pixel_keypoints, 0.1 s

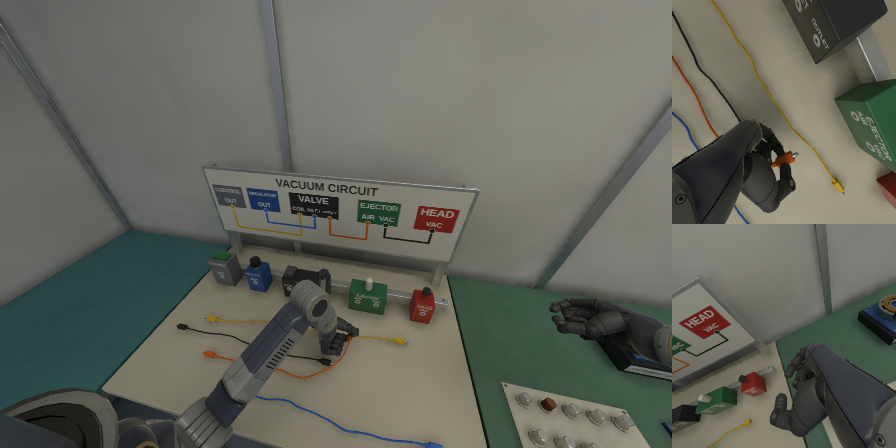R 427 183 450, -71 24 66, 64 -18 75, 14, tips 17 27 106, 17 67 108, 6 44 74, -10 40 66, -21 39 60. L 49 319 623, 82 48 33, 57 -59 -56, 0, tips 19 -35 105, 19 -55 107, 6 -45 62, -11 -44 55, -22 -42 50. Base. Camera 682, 0 -82 -57

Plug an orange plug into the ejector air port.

R806637500710639505709629495t500500500i500500499m500500500r500500500l500500500 Lt501490496i502509496m500500500r501500501l500500500 B500500500
